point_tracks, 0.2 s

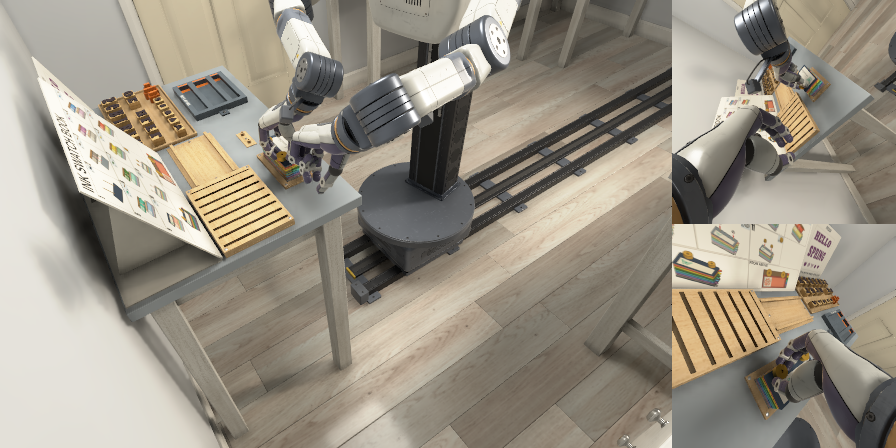R -119 -155 984, 7 69 72, -91 -25 33, 18, tips 15 30 124, 23 63 125, 6 63 125, -10 42 56, -22 42 51. L -32 -73 749, -25 72 64, 54 66 -53, 13, tips 15 -33 125, 24 -60 125, 7 -61 126, -10 -40 66, -21 -39 60. Base. Camera 1467, -6 -69 -72
0: (271.8, 105.1, 0.898)
1: (288.6, 154.7, 0.978)
2: (273.7, 151.4, 0.990)
3: (0.015, 0.030, 0.124)
4: (0.023, 0.063, 0.125)
5: (0.006, 0.063, 0.125)
6: (-0.010, 0.042, 0.056)
7: (-0.022, 0.042, 0.051)
10: (334.0, 117.0, 0.672)
11: (321.4, 185.6, 0.740)
12: (311.1, 173.7, 0.758)
13: (0.015, -0.033, 0.125)
14: (0.024, -0.060, 0.125)
15: (0.007, -0.061, 0.126)
16: (-0.010, -0.040, 0.066)
17: (-0.021, -0.039, 0.060)
base: (0.000, 0.000, 0.000)

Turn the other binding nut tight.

0: (272.2, 105.1, 0.898)
1: (286.0, 153.9, 0.981)
2: (277.0, 151.9, 0.988)
3: (0.015, 0.033, 0.123)
4: (0.023, 0.061, 0.124)
5: (0.006, 0.060, 0.125)
6: (-0.011, 0.043, 0.056)
7: (-0.022, 0.042, 0.052)
10: (334.1, 117.0, 0.672)
11: (321.5, 185.6, 0.740)
12: (311.1, 173.5, 0.758)
13: (0.015, -0.032, 0.125)
